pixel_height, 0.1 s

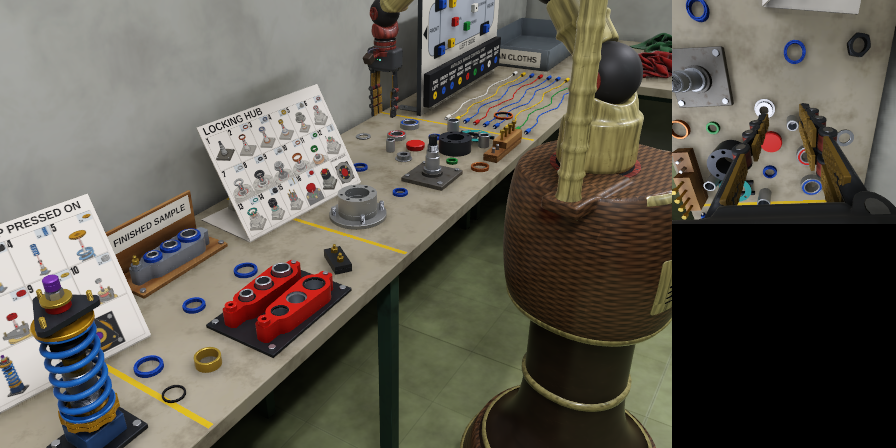R 115 639 1871, -1 100 -1, -81 0 58, 43. Base. Camera 799, -2 48 88, 100 5 0

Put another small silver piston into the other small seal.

R388110138501500500500 B500500500
